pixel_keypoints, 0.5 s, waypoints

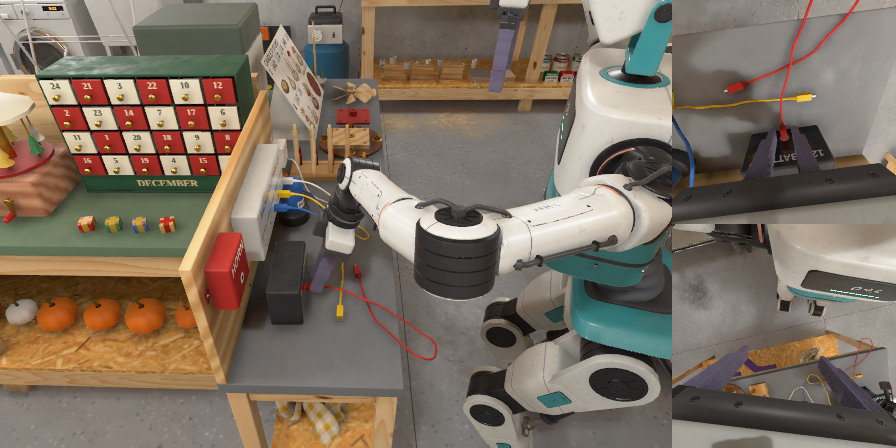R 340 -310 906, 2 78 62, -40 57 -71, 128. L -38 113 892, -30 75 59, -1 62 -79, 28. Base. Camera 696, -2 -78 -62

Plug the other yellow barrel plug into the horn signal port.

R676181500 L516450424500542420493518422 B500500500
